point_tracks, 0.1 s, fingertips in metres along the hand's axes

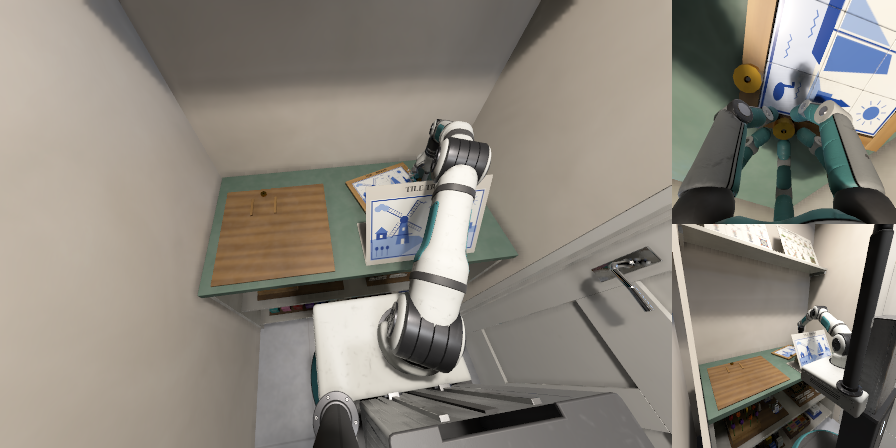R 388 -203 1030, 0 56 83, 23 -81 54, 34, tips 0 -25 147, 24 -8 146, 15 20 147, -15 21 146, -24 -8 147. Base. Head -8 56. Camera 778, 0 -56 -83
0: (428.4, 158.1, 0.930)
1: (419.3, 183.1, 1.015)
2: (419.6, 174.8, 1.044)
3 thumb: (0.000, -0.025, 0.147)
4 index: (0.024, -0.008, 0.146)
5 middle: (0.015, 0.020, 0.147)
6 ring: (-0.015, 0.021, 0.146)
7 little: (-0.024, -0.008, 0.147)
base: (0.000, 0.000, 0.000)
head: (-0.135, 0.977)

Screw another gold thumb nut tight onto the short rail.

0: (428.5, 158.1, 0.930)
1: (422.0, 183.0, 1.015)
2: (417.0, 174.8, 1.044)
3 thumb: (0.000, -0.024, 0.147)
4 index: (0.023, -0.007, 0.147)
5 middle: (0.014, 0.019, 0.147)
6 ring: (-0.015, 0.020, 0.146)
7 little: (-0.023, -0.008, 0.147)
head: (-0.136, 0.977)
